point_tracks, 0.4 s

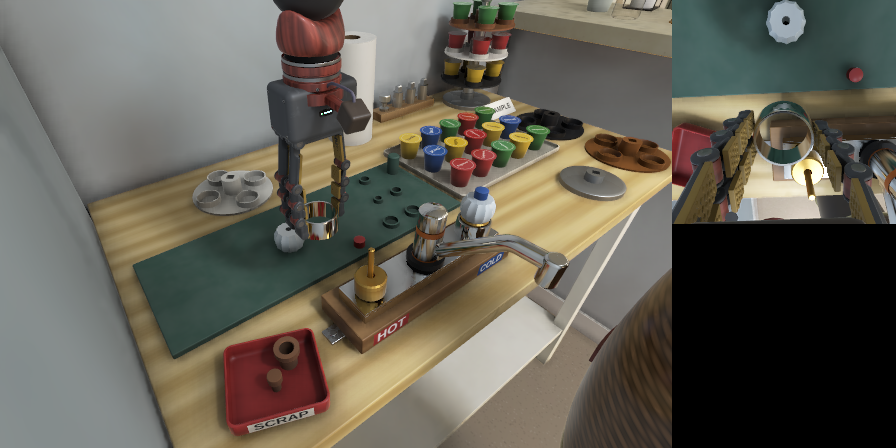R -25 -19 527, 0 78 63, 81 -37 45, 55. Camera 471, -2 -78 -62
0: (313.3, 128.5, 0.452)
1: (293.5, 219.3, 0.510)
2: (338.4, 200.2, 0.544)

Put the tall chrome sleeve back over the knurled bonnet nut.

0: (372.6, 132.5, 0.405)
1: (345.9, 231.7, 0.464)
2: (389.0, 211.1, 0.496)
